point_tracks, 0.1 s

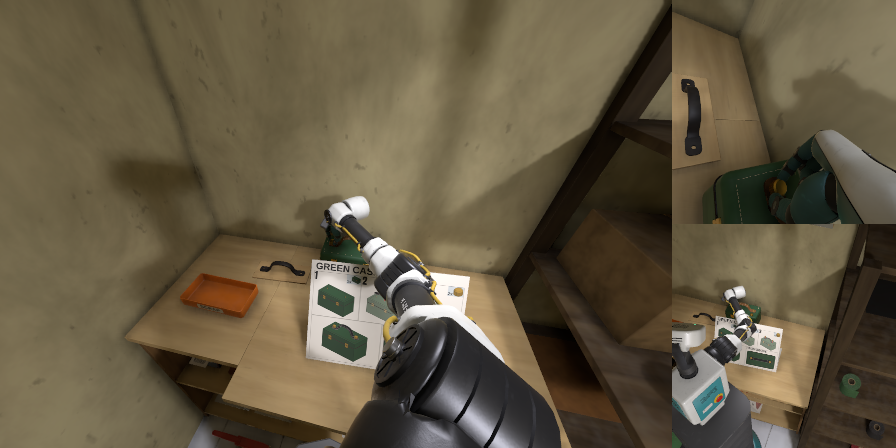R -12 62 954, 0 79 61, -57 -50 65, 5, tips 15 33 123, 16 61 125, 7 44 64, -10 41 57, -22 41 51. Base. Head -54 37. Camera 1568, 0 -80 -60
0: (331.4, 213.5, 0.881)
1: (333.6, 241.1, 0.946)
2: (329.9, 237.6, 0.962)
3: (0.015, 0.033, 0.123)
4: (0.016, 0.061, 0.125)
5: (0.007, 0.044, 0.064)
6: (-0.010, 0.041, 0.057)
7: (-0.022, 0.041, 0.051)
base: (0.000, 0.000, 0.000)
head: (-0.951, 0.641)

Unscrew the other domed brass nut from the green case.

0: (331.6, 213.4, 0.880)
1: (333.3, 240.7, 0.946)
2: (330.3, 237.9, 0.959)
3: (0.015, 0.038, 0.122)
4: (0.017, 0.055, 0.123)
5: (0.007, 0.044, 0.063)
6: (-0.010, 0.041, 0.056)
7: (-0.021, 0.041, 0.051)
